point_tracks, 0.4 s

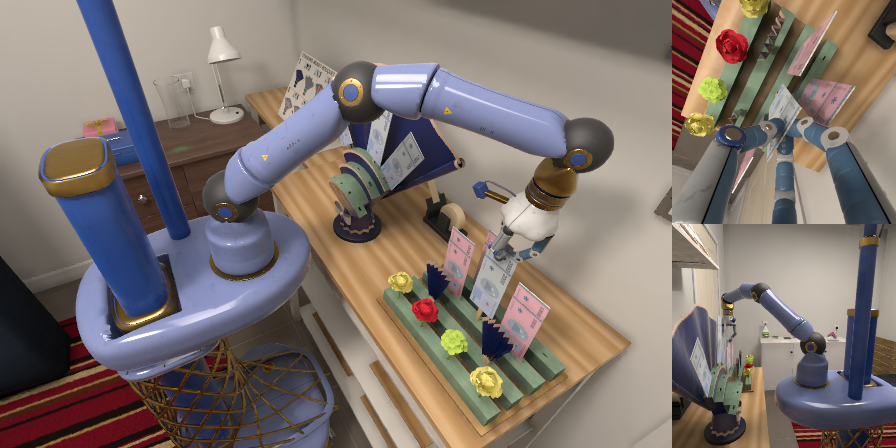R 315 55 696, -7 64 76, 88 -31 35, 0, tips 0 -7 146, 6 5 145, -6 5 145. Base. Camera 754, -2 -76 -65
0: (533.3, 209.5, 0.605)
1: (498.8, 254.3, 0.693)
2: (506.5, 250.7, 0.700)
3: (0.000, -0.007, 0.146)
4: (0.006, 0.005, 0.145)
5: (-0.006, 0.005, 0.145)
base: (0.000, 0.000, 0.000)

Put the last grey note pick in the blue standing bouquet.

0: (537.1, 199.4, 0.592)
1: (501.4, 246.3, 0.680)
2: (509.3, 242.7, 0.687)
3: (0.000, 0.004, 0.140)
4: (-0.006, -0.004, 0.137)
5: (0.004, -0.005, 0.137)
